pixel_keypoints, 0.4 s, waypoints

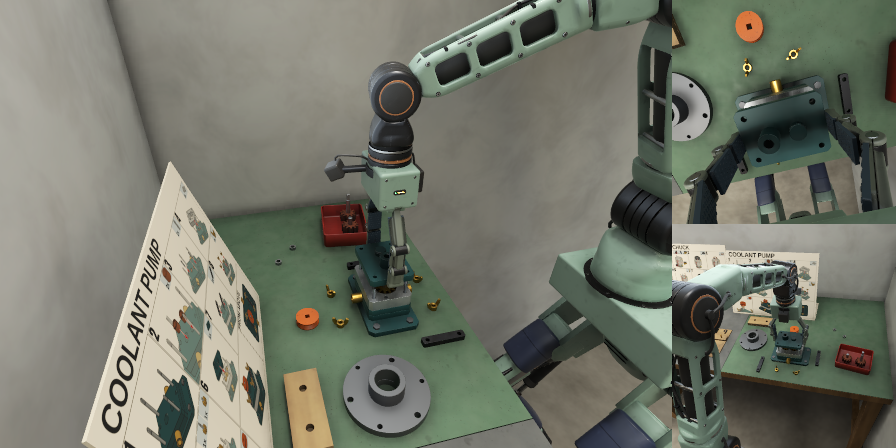R 82 58 681, 2 84 54, -23 -52 82, 101. Base. Camera 522, -2 -84 -54

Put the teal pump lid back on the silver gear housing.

R550470513557589518537532506 B500500500
